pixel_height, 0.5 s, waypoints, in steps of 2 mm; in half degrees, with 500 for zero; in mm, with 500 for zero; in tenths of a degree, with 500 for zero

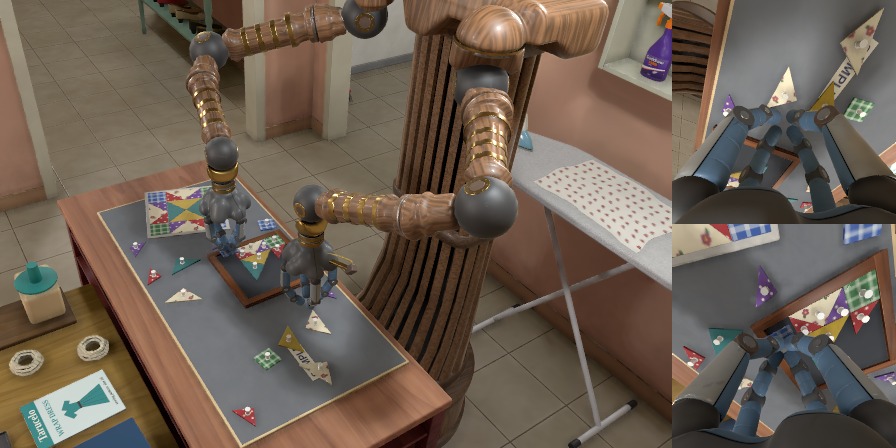R -229 1122 1365, 1 100 1, 75 0 -66, 5, tips 0 -12 178, 12 0 179, 0 12 179, -12 0 178. L -5 1107 1150, 0 100 0, 27 0 -96, 17, tips 0 18 179, 19 0 179, 0 -18 179, -19 0 179. Base. Camera 2078, 3 61 79, 100 -6 0

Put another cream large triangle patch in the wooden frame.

R226242478499501501495t500510494i484500490m500482490r515500490 L308298486500500500499t500500500i500500500m500500500r500500500 B500500500
